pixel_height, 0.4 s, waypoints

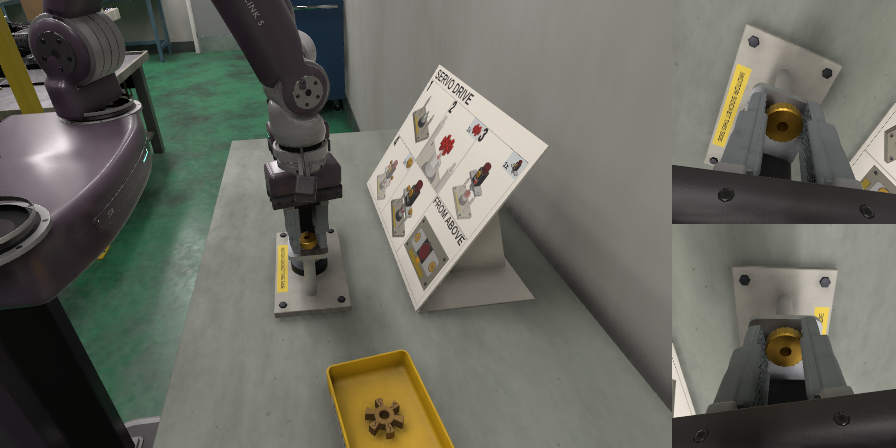R -54 367 517, -1 100 0, -95 -1 -31, 28. L -72 368 671, -1 100 0, 95 1 31, 29. Base. Camera 489, -2 55 83, 100 4 0

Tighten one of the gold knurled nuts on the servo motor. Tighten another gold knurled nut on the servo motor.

R303238122499610500472 L305188122500610500471 B501500500
